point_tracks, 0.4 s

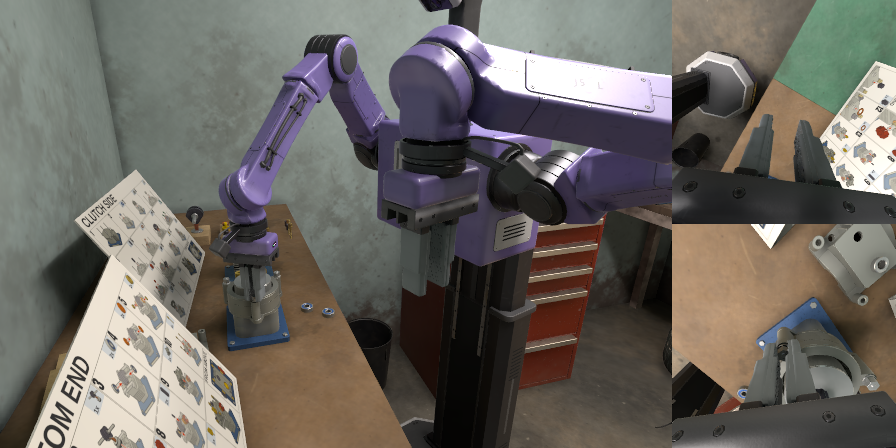R -161 136 827, 1 94 34, -98 -6 21, 11. L 100 59 466, 1 94 34, -82 21 -54, 26. Base. Camera 534, -1 -94 -34
0: (248.7, 235.4, 0.786)
1: (261.3, 292.5, 0.824)
2: (246.5, 290.9, 0.830)
10: (432.0, 170.1, 0.425)
11: (410.1, 281.6, 0.454)
12: (438.9, 270.4, 0.478)
base: (0.000, 0.000, 0.000)

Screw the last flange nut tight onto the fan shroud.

0: (248.7, 235.5, 0.786)
1: (264.9, 292.9, 0.822)
2: (243.0, 290.7, 0.832)
10: (431.9, 170.2, 0.425)
11: (410.1, 281.7, 0.454)
12: (438.9, 270.4, 0.478)
